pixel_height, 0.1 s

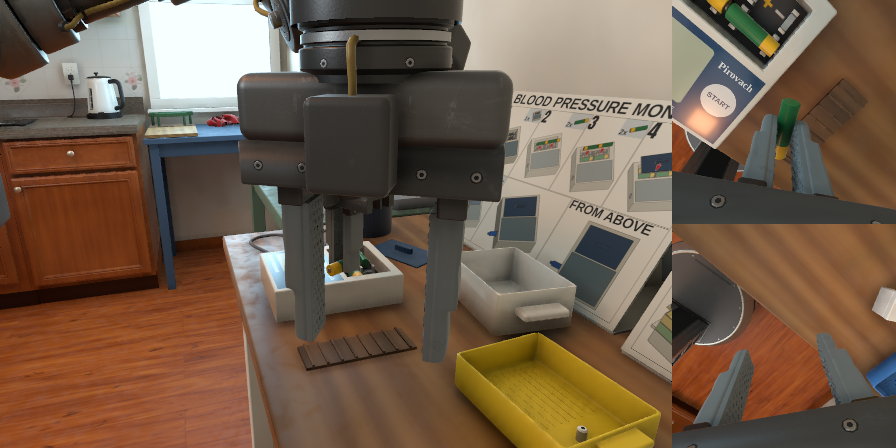R 17 123 211, 0 100 0, 95 0 -31, 54. L 8 220 527, 0 100 0, 71 0 -70, 13. Camera 310, 0 32 95, 100 1 0

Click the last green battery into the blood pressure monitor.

R369320188 L350253089500552500487
